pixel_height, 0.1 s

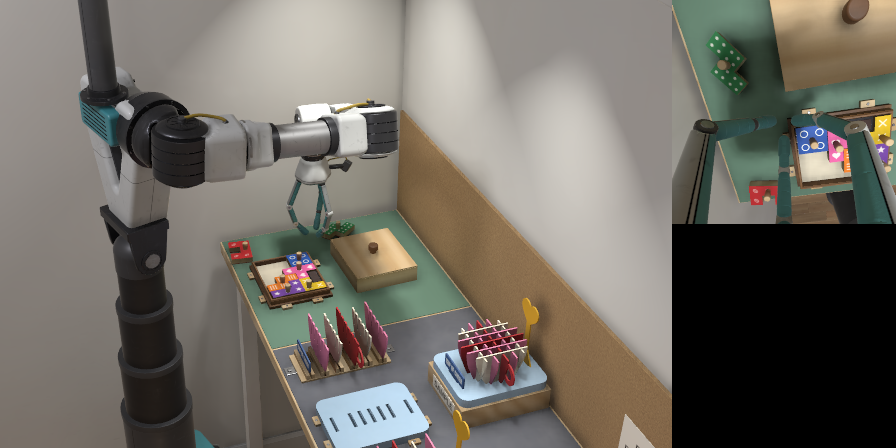R -55 1301 2062, 0 100 0, -33 0 -94, 23, tips 0 -18 199, 15 9 199, -15 9 199. Base. Camera 1375, 0 53 85, 100 0 0

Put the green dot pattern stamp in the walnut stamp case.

R329215075500492500500t500499501i500500500m500500500 B500500500
